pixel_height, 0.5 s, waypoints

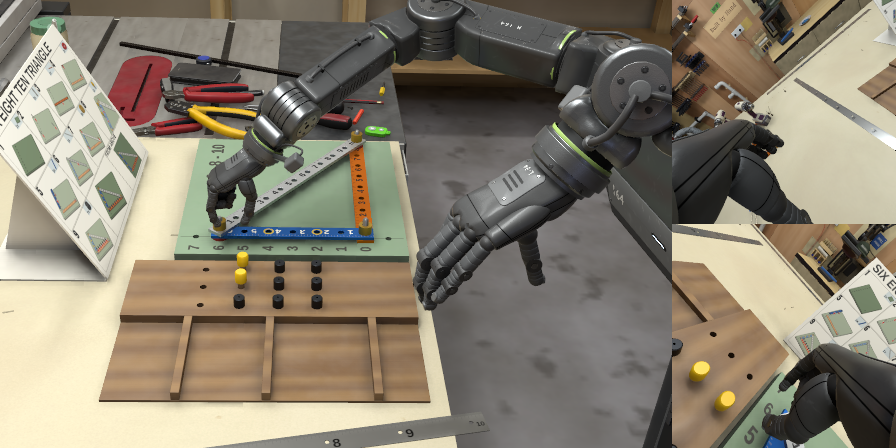R -141 740 1152, 0 100 0, -98 0 -20, 18, tips 13 18 104, 12 61 106, 5 36 62, -8 34 54, -18 33 48. L 137 435 593, 0 100 0, 98 0 18, 81, tips 13 10 103, 18 -89 104, 3 -90 105, -11 -90 102, -24 -88 86. Base. Camera 829, 2 54 84, 100 -3 0

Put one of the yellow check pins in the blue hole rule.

R241244066500500500501t500500500i500499500m500500501r500500502l501499502 L480280393500500500500 B500500500
